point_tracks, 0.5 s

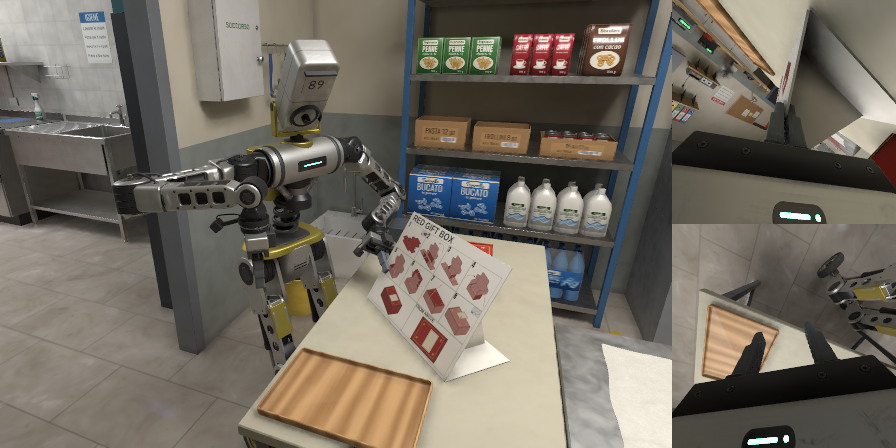R -184 125 1022, 1 93 37, -26 -35 90, 55. L 156 136 1297, 15 67 -72, 80 34 49, 3. Base. Camera 700, 0 -93 -36
0: (253.8, 228.7, 0.978)
1: (259.2, 283.0, 0.988)
2: (256.1, 268.5, 1.055)
10: (377.8, 240.2, 1.383)
11: (389.4, 269.3, 1.302)
12: (383.8, 267.0, 1.291)
base: (0.000, 0.000, 0.000)

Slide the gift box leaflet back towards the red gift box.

0: (253.9, 228.7, 0.978)
1: (259.3, 283.0, 0.988)
2: (256.2, 268.4, 1.055)
10: (380.1, 229.4, 1.468)
11: (383.0, 256.3, 1.382)
12: (377.9, 253.8, 1.376)
